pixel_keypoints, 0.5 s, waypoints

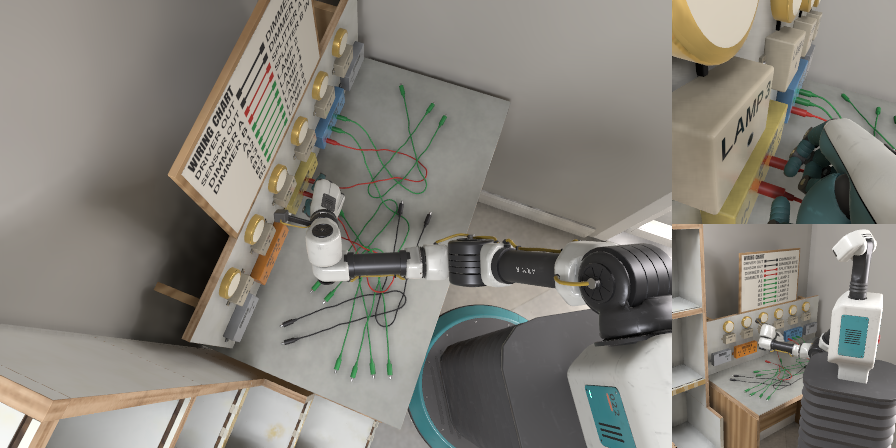R -62 -70 1195, -33 -5 94, 38 -92 9, 10, tips 17 29 106, 17 65 108, 6 43 72, -10 40 63, -22 40 56. Base. Camera 1985, -6 -28 -96

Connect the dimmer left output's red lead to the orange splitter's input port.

R512504482494515484501496487t500500500i500500500m500500502r500500503l500500502 B500500500
